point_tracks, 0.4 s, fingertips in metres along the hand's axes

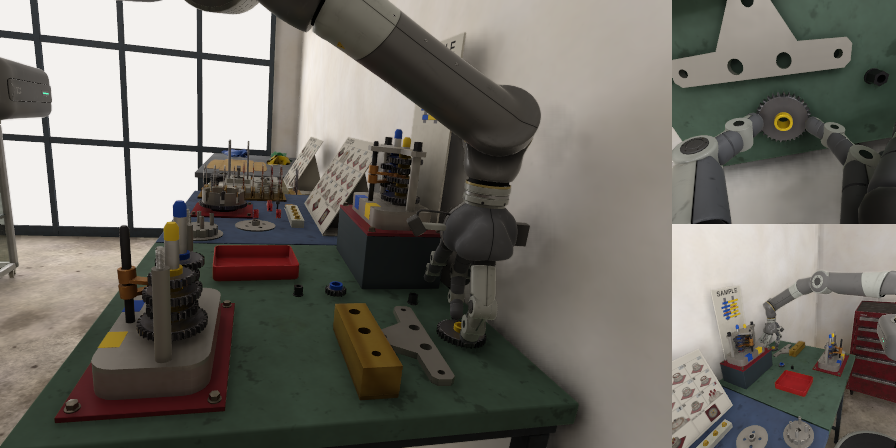R 191 139 597, -8 96 27, 6 -27 96, 50, tips 0 -37 176, 30 124 157, 0 36 179, -30 125 157. Base. Camera 300, 8 -97 -25
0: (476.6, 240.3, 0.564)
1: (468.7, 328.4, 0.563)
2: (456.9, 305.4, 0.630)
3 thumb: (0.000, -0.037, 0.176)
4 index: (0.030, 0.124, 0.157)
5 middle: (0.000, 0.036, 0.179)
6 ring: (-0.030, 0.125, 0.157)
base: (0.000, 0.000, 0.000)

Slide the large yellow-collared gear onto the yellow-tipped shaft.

0: (476.1, 242.1, 0.565)
1: (466.5, 326.8, 0.573)
2: (457.9, 309.9, 0.622)
3 thumb: (0.000, -0.028, 0.174)
4 index: (0.030, 0.120, 0.161)
5 middle: (0.000, 0.021, 0.175)
6 ring: (-0.030, 0.120, 0.161)
